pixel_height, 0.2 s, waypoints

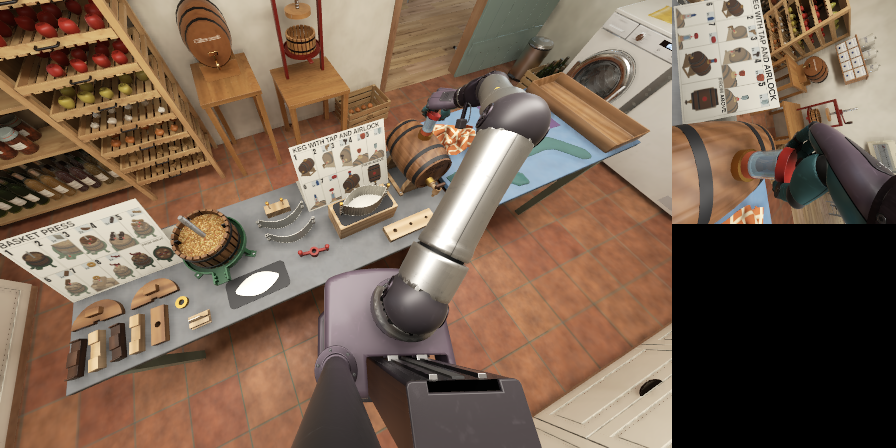R 365 579 740, 18 90 39, -88 -2 47, 20, tips 10 22 123, 15 69 124, 7 45 62, -10 43 56, -22 42 51. Base. Camera 912, 0 89 45, 100 0 0

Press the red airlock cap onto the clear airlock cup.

R431116335499500500485t508525493i504478493m500500500r500499500l501500500 B500500500
